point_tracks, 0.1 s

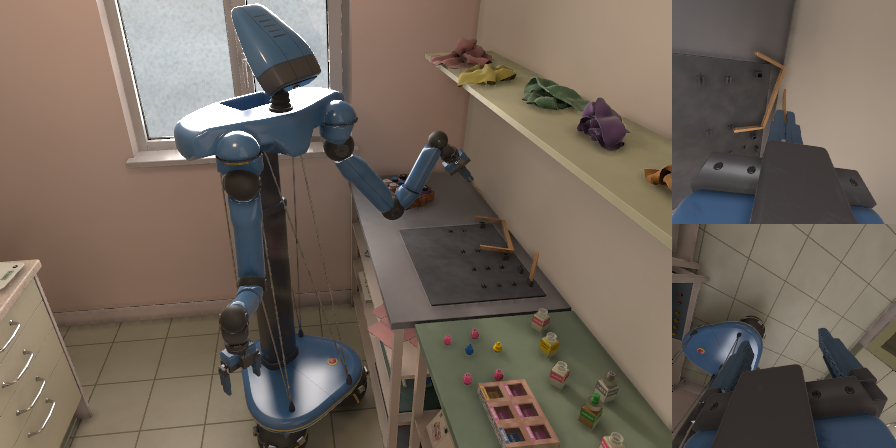R -277 462 1444, 2 90 44, -70 33 -63, 94. L 538 -186 1974, 66 60 46, 74 -62 -26, 3. Base. Camera 1947, -2 -87 -50
0: (236.7, 347.2, 1.391)
1: (256.7, 369.2, 1.480)
2: (225.0, 389.7, 1.408)
10: (451.8, 157.3, 1.920)
11: (470.4, 175.1, 1.971)
12: (465.8, 178.7, 1.977)
base: (0.000, 0.000, 0.000)

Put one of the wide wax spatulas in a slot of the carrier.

0: (236.7, 347.1, 1.391)
1: (256.7, 369.1, 1.480)
2: (225.0, 389.5, 1.408)
10: (445.6, 153.0, 1.960)
11: (463.3, 170.3, 2.016)
12: (459.5, 173.5, 2.020)
